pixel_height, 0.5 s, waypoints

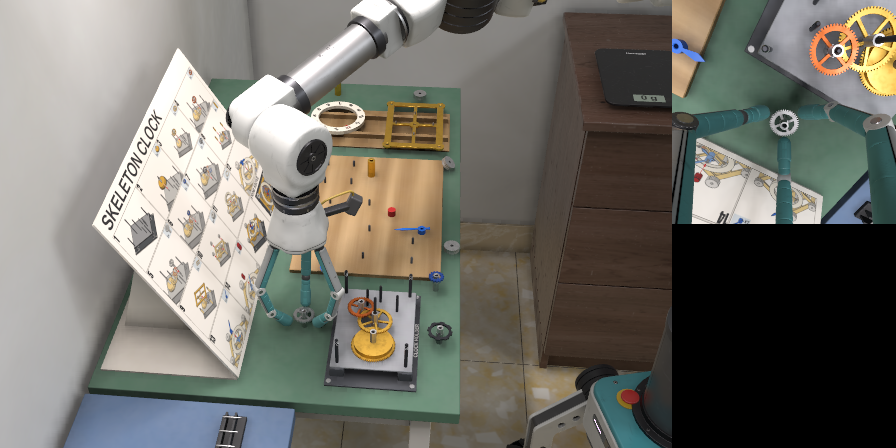R -64 919 893, 0 100 0, -9 1 -100, 34, tips 0 -24 200, 20 12 200, -20 12 200. Base. Camera 946, -1 65 76, 100 2 0

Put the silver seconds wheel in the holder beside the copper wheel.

R302311028500500500476t500506500i494496499m507496499
